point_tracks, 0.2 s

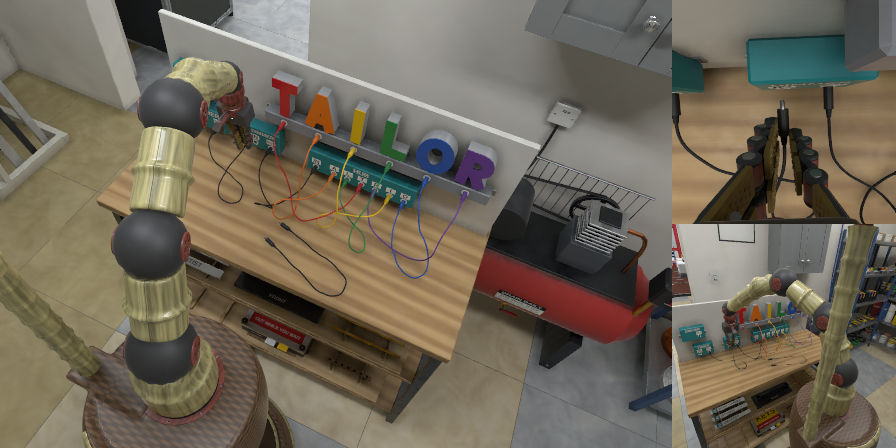R -274 -246 1432, 0 42 91, 91 38 -17, 11. Base. Camera 1164, 9 -57 -82
0: (236.6, 116.4, 1.324)
1: (239.6, 139.5, 1.435)
2: (248.5, 143.0, 1.430)
base: (0.000, 0.000, 0.000)

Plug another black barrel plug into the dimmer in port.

0: (237.5, 126.1, 1.351)
1: (241.9, 148.4, 1.462)
2: (247.6, 150.7, 1.459)
